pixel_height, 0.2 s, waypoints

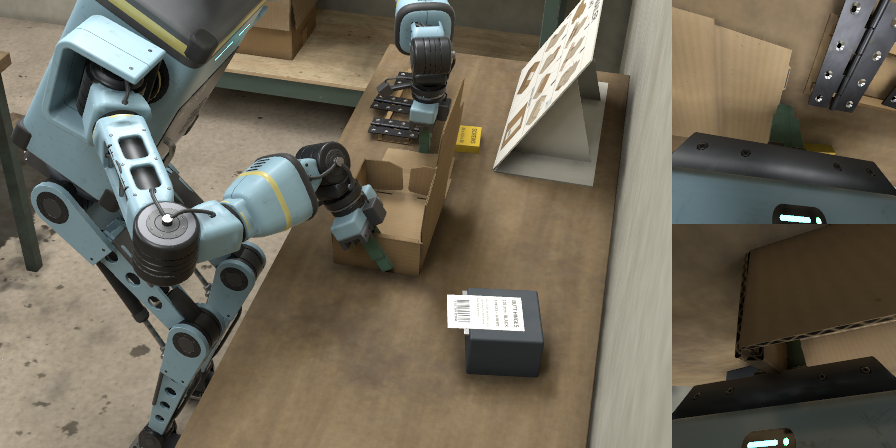R 86 1096 1363, 52 84 -15, 28 -1 96, 9. L 178 1106 1736, 0 100 4, 26 -4 96, 0. Base. Camera 1119, 0 60 80, 100 0 0

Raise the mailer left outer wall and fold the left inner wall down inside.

R385264014499500496497 L423139036485501503501 B500500500
